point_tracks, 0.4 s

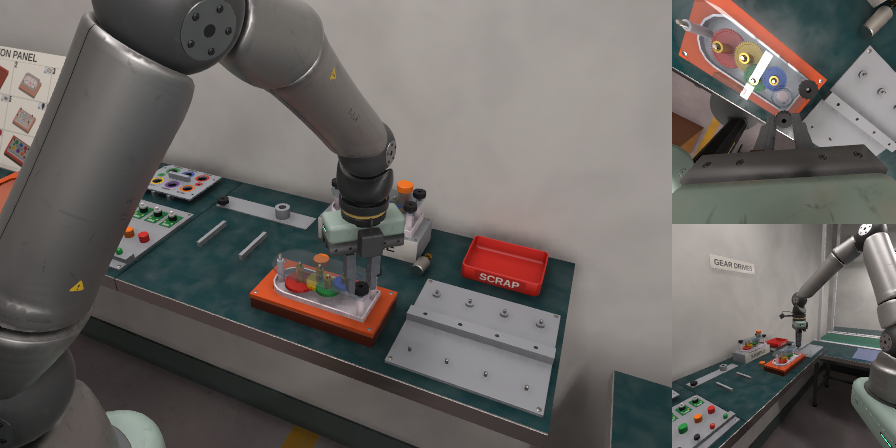R 38 88 807, 0 84 54, 97 -14 22, 23. Base. Camera 601, 0 -84 -54
0: (362.4, 213.8, 0.742)
1: (346.4, 283.1, 0.802)
2: (373.2, 278.6, 0.812)
base: (0.000, 0.000, 0.000)

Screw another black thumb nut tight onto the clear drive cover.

0: (362.0, 214.4, 0.743)
1: (349.5, 276.6, 0.817)
2: (370.5, 286.1, 0.798)
